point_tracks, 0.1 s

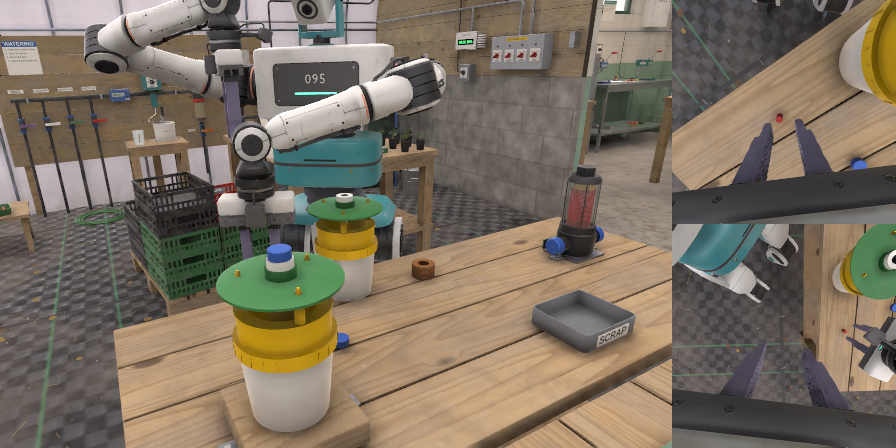R -214 -191 969, 4 94 33, 30 31 -90, 54. L -133 106 848, 3 94 34, 100 -5 4, 34. Base. Camera 452, -3 -94 -34
0: (227.7, 73.6, 0.929)
1: (232.3, 130.9, 1.003)
2: (235.9, 135.3, 0.936)
10: (257.8, 219.0, 0.807)
11: (278.1, 279.0, 0.849)
12: (249.2, 280.5, 0.848)
base: (0.000, 0.000, 0.000)

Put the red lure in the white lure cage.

0: (224.9, 78.3, 0.936)
1: (229.5, 134.6, 1.010)
2: (232.9, 139.6, 0.943)
10: (254.4, 225.6, 0.814)
11: (274.3, 285.0, 0.856)
12: (245.6, 286.4, 0.854)
